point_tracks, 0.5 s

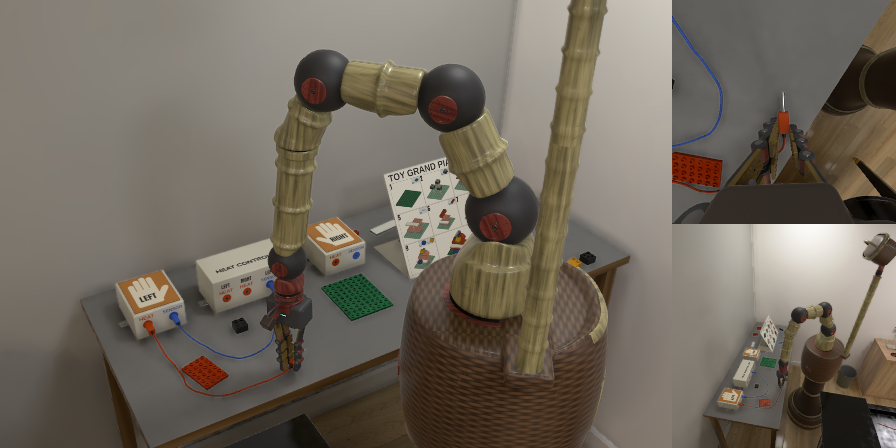R -101 312 1717, 0 85 52, 88 25 -41, 15. Base. Camera 1207, 0 -85 -52
0: (289.0, 318.3, 1.654)
1: (284.4, 357.3, 1.724)
2: (297.3, 362.2, 1.710)
base: (0.000, 0.000, 0.000)

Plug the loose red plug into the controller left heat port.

0: (280.0, 273.2, 1.605)
1: (278.1, 316.7, 1.670)
2: (286.6, 318.3, 1.665)
